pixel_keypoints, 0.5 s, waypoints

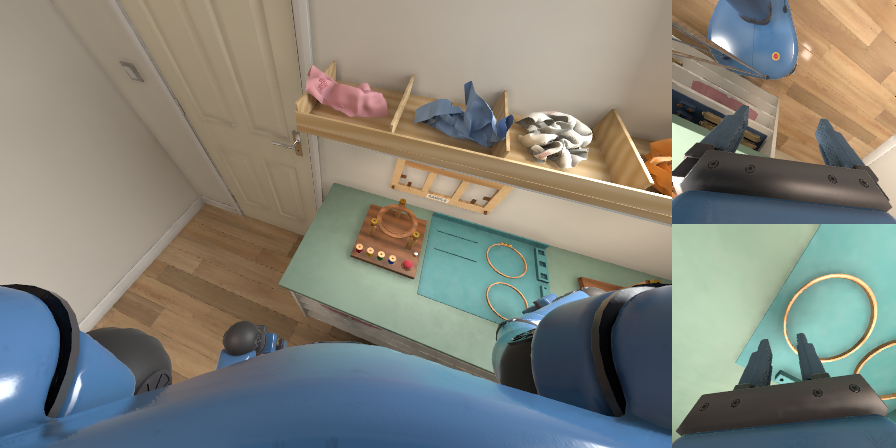R 700 332 795, 0 55 84, -40 -77 50, 36. L -212 381 693, 0 55 84, -100 0 0, 94. Base. Camera 1735, 0 -55 -84

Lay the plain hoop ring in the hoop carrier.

R711629555689648554680632544 L420676500 B500500500
